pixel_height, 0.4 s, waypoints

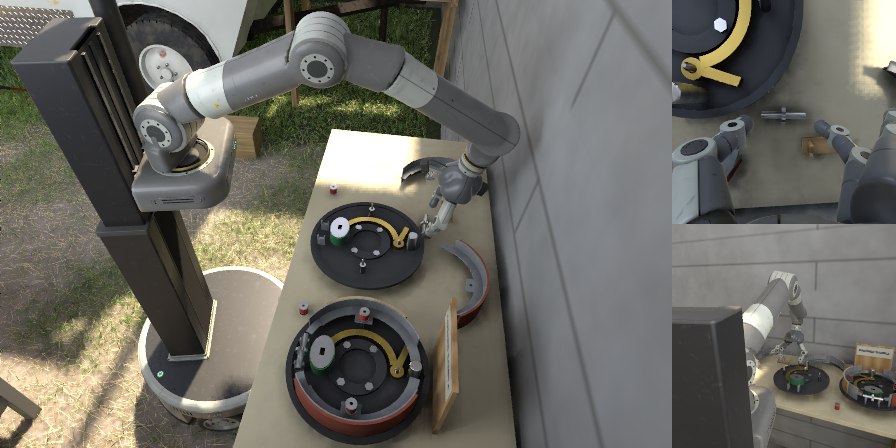R 248 775 766, -29 95 9, 25 -2 97, 84, tips 0 -54 176, 30 125 157, 0 52 178, -30 125 157. Base. Camera 827, 0 73 69, 100 0 0

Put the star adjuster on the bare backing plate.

R426221024500499500501t500499500i500500500m500500500r500500500 B500500500
